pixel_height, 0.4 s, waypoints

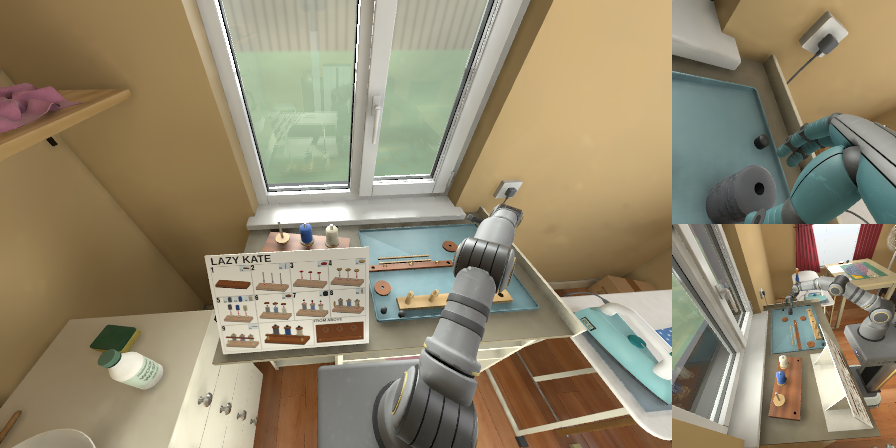R 552 615 552, 0 100 0, 75 0 66, 55, tips 12 5 104, 18 72 105, 4 73 105. Base. Camera 717, 0 69 72, 100 0 0

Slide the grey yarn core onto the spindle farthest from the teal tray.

R480246062500500499500t500500500i500499500m500499500 B500500500
